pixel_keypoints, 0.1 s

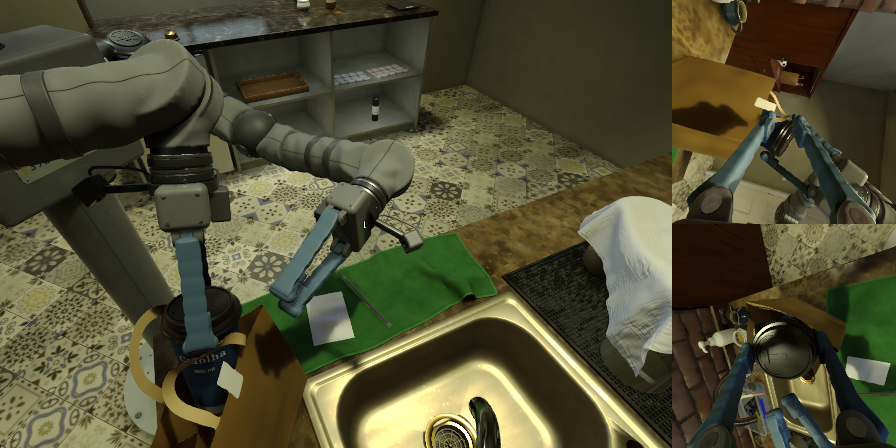R -162 109 417, 2 96 26, -32 -24 91, 92. L -57 89 429, -55 70 -46, -12 -61 -78, 26. Camera 684, -2 -73 -69

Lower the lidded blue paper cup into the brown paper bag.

R363462526369636525369586497 L502501480444588468454619487
